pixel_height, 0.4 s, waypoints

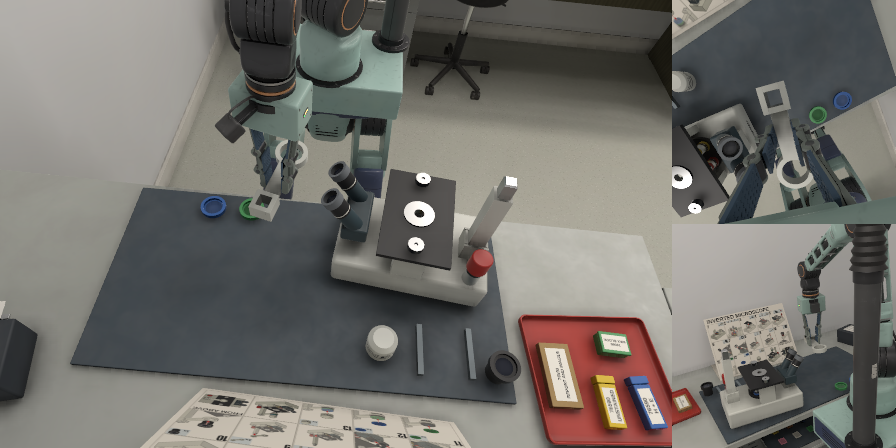R -67 543 455, -2 100 -1, -95 -2 32, 23. Base. Camera 767, 4 83 56, 100 -5 0

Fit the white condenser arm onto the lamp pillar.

R332164269500429496490
